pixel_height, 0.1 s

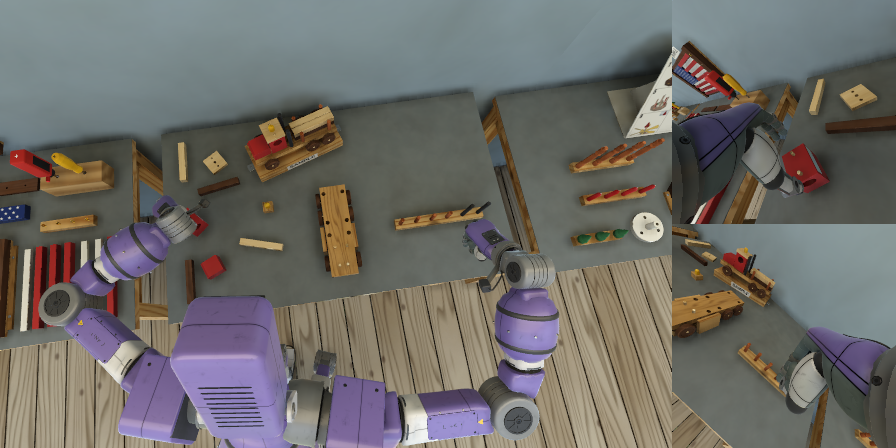R 329 944 187, 0 100 0, -35 0 94, 0, tips 21 44 80, 17 48 125, 6 44 74, -10 40 66. L -454 1062 298, 0 100 0, 77 0 -63, 73, tips 15 -3 125, 24 -91 126, 6 -91 125, -10 -40 66. Base. Camera 1181, 0 97 25, 100 0 0

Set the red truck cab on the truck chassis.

R466243237500500500500t501500500i500500500m500500500 L183215106t500500500i500500500m500500500r500500500
